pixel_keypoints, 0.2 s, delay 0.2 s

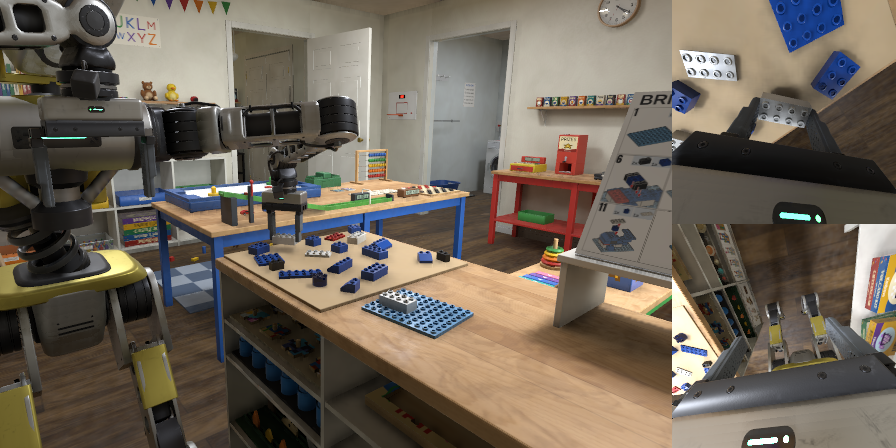R -312 -42 585, -1 97 23, -78 14 -61, 110. L -135 33 1171, 0 97 23, -96 -7 28, 62. Base. Camera 1144, 1 -97 -23

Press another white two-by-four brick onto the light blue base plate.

R256312499 L464425454453493457478496454
